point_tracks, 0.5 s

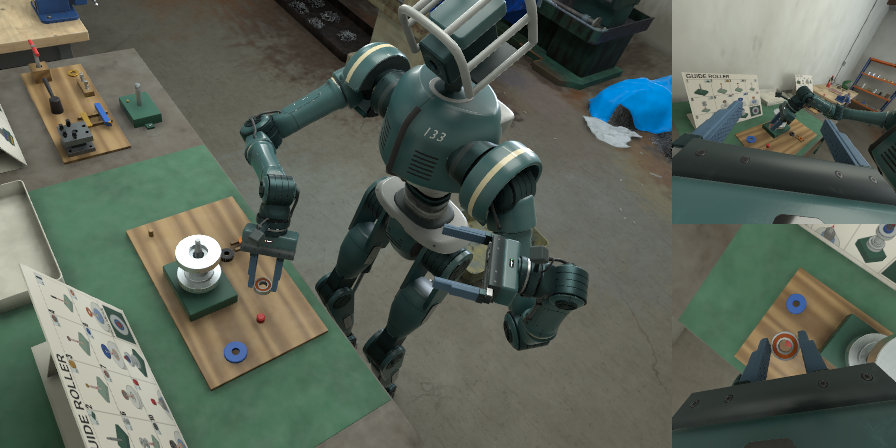R -155 125 1140, -19 92 33, -98 -19 -4, 39. L 188 55 923, -96 -24 12, 26 -72 64, 110. Base. Camera 1095, 15 -68 -72
0: (270.6, 230.0, 1.100)
1: (275.9, 284.5, 1.141)
2: (248.5, 279.4, 1.139)
10: (514.1, 272.6, 0.908)
11: (448.8, 227.5, 0.965)
12: (439.0, 284.9, 0.881)
base: (0.000, 0.000, 0.000)

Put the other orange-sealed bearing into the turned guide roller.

0: (235.9, 186.4, 1.099)
1: (235.5, 242.3, 1.138)
2: (214.0, 235.2, 1.142)
10: (514.1, 272.5, 0.908)
11: (448.8, 227.4, 0.965)
12: (439.0, 284.8, 0.881)
